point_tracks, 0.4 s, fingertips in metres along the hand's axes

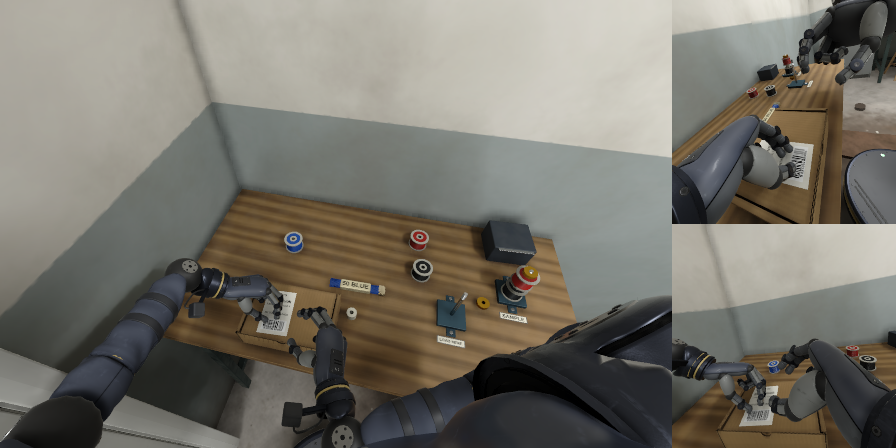R -76 216 613, -63 -7 77, 41 -87 26, 42, tips 15 19 124, 23 75 125, 6 75 125, -10 40 66, -21 39 59. L -163 225 735, 31 80 52, -89 44 -13, 13, tips 15 -33 124, 24 -61 125, 7 -61 125, -10 -40 66, -21 -39 59. Base. Head -24 50. Camera 802, 0 -64 -77
0: (334.9, 352.1, 0.520)
1: (291.1, 343.0, 0.605)
2: (304.4, 314.0, 0.620)
3 thumb: (0.015, 0.019, 0.124)
4 index: (0.023, 0.075, 0.125)
5 middle: (0.006, 0.075, 0.125)
6 ring: (-0.010, 0.040, 0.066)
7 little: (-0.021, 0.039, 0.059)
10: (246.1, 280.3, 0.673)
11: (262.6, 317.7, 0.732)
12: (275.0, 311.2, 0.737)
13 thumb: (0.015, -0.033, 0.124)
14 index: (0.024, -0.061, 0.125)
15 middle: (0.007, -0.061, 0.125)
16 ring: (-0.010, -0.040, 0.066)
17 little: (-0.021, -0.039, 0.059)
base: (0.000, 0.000, 0.000)
head: (-0.420, 0.872)

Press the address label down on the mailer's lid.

0: (334.9, 352.5, 0.519)
1: (291.0, 343.3, 0.604)
2: (304.4, 314.2, 0.620)
5 middle: (0.006, 0.076, 0.125)
6 ring: (-0.010, 0.041, 0.066)
10: (256.2, 283.4, 0.672)
11: (272.0, 320.5, 0.732)
12: (284.4, 314.0, 0.736)
13 thumb: (0.014, -0.032, 0.125)
14 index: (0.023, -0.061, 0.125)
15 middle: (0.006, -0.061, 0.125)
